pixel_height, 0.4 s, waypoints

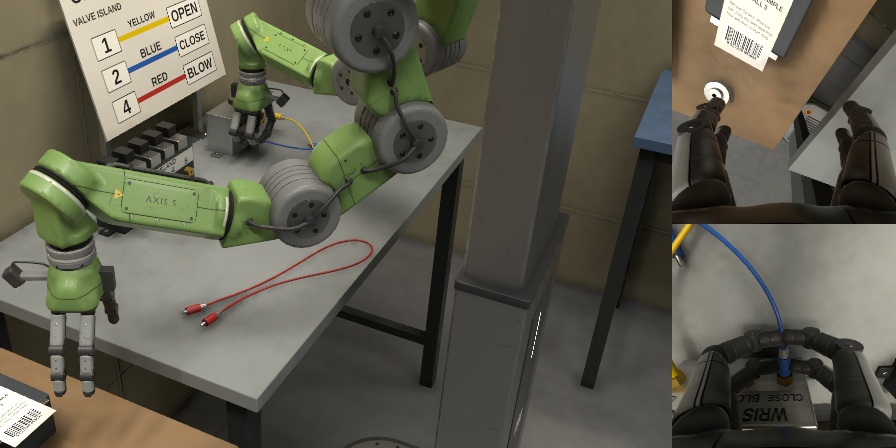R -161 801 1656, 0 100 0, -45 0 -89, 0, tips 18 -6 129, 18 4 129, -18 12 129, -18 -12 129. L -316 730 850, 0 100 0, -2 0 100, 126, tips 18 74 147, 18 -74 147, -18 -74 147, -18 74 147. Base. Camera 836, 2 52 85, 100 -3 0

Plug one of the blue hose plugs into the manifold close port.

R252141036500500500512t500488502i500514501m500506501r500494501 L087348106 B500500500
